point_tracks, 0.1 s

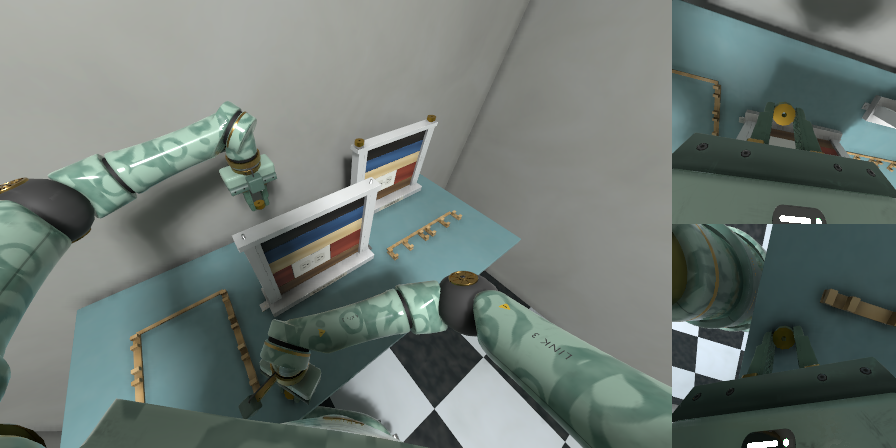R -98 364 490, -10 81 58, -89 -33 30, 27. L -204 -56 594, -4 61 79, 81 -44 39, 27. Base. Camera 624, 0 -68 -74
0: (289.3, 365.5, 0.420)
1: (299.5, 395.6, 0.483)
2: (281.5, 383.6, 0.497)
10: (245.6, 165.0, 0.499)
11: (266.1, 198.4, 0.603)
12: (249.3, 205.6, 0.584)
base: (0.000, 0.000, 0.000)

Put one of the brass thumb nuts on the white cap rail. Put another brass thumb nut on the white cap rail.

0: (289.2, 365.7, 0.420)
1: (298.0, 394.7, 0.484)
2: (282.9, 384.6, 0.496)
10: (241.6, 157.1, 0.456)
11: (259.8, 195.3, 0.559)
12: (246.2, 203.6, 0.537)
